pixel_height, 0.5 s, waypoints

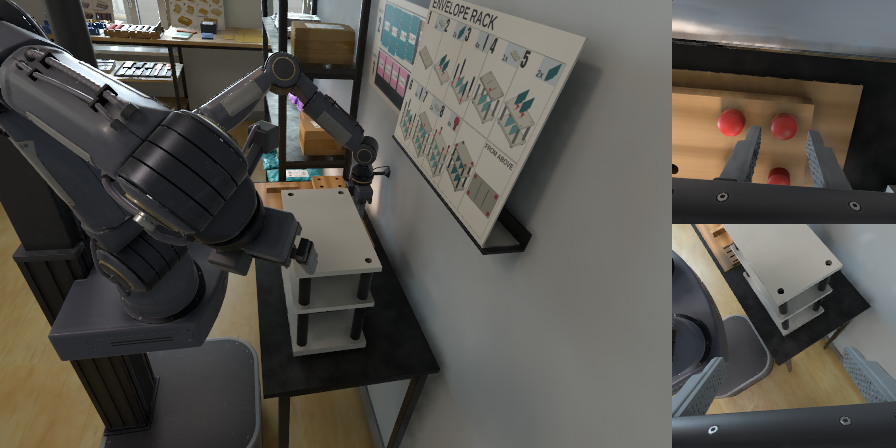R -61 326 373, 16 81 56, 96 0 -28, 110. L 129 698 1019, 0 100 0, 20 0 -98, 42. Base. Camera 772, 5 59 81, 100 -9 0

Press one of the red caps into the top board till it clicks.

R266252446 L355219050500500500500 B500500500
